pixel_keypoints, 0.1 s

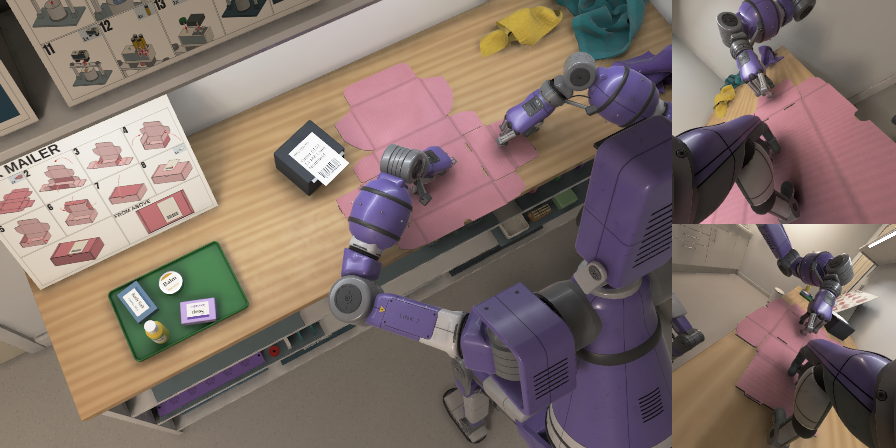R 425 -199 1548, -8 39 92, -88 40 -25, 32, tips 16 14 108, 16 78 107, 6 44 74, -11 40 66. L 220 -99 1508, -2 36 93, -79 56 -24, 29, tips 16 -17 107, 16 -77 107, 6 -44 74, -10 -40 67. Base. Camera 1367, 1 -36 -93

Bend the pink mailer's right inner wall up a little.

R691332498681370497667379498t500502499i500500500m500500500r500500500 L601403509584449507602430509t499501500i498490504m500500500r500500500 B500500500
